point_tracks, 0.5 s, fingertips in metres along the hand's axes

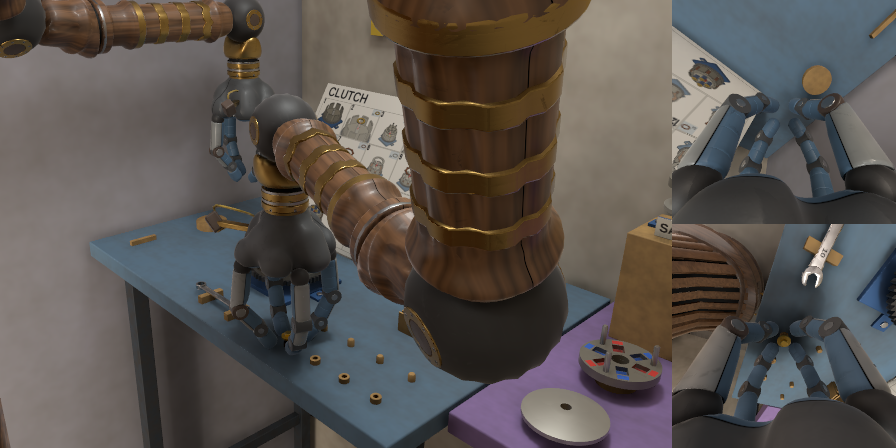R -66 148 899, -1 93 36, 94 -12 33, 29, tips 0 -24 179, 25 0 179, 0 24 179, -25 0 179. L -173 -104 1284, -2 93 37, -79 21 -58, 26, tips 0 23 179, 23 0 179, 0 -23 179, -23 0 179. Base. Camera 1307, 1 -93 -36
0: (285.2, 250.5, 0.855)
1: (269.0, 334.8, 0.890)
2: (303.8, 328.6, 0.907)
3 thumb: (0.000, -0.024, 0.179)
4 index: (0.025, 0.000, 0.179)
5 middle: (0.000, 0.024, 0.179)
6 ring: (-0.025, 0.000, 0.179)
10: (243.9, 107.7, 1.240)
11: (235.7, 171.2, 1.270)
12: (256.2, 167.3, 1.297)
13 thumb: (0.000, 0.023, 0.179)
14 index: (0.023, 0.000, 0.179)
15 middle: (0.000, -0.023, 0.179)
16 ring: (-0.023, 0.000, 0.179)
base: (0.000, 0.000, 0.000)

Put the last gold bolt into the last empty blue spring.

0: (285.2, 250.5, 0.855)
1: (273.0, 334.0, 0.892)
2: (300.1, 329.2, 0.905)
3 thumb: (0.000, -0.018, 0.179)
4 index: (0.019, 0.000, 0.179)
5 middle: (0.000, 0.019, 0.179)
6 ring: (-0.019, 0.000, 0.179)
10: (243.9, 107.7, 1.240)
11: (235.5, 171.3, 1.270)
12: (256.3, 167.3, 1.297)
13 thumb: (0.000, 0.022, 0.179)
base: (0.000, 0.000, -0.001)
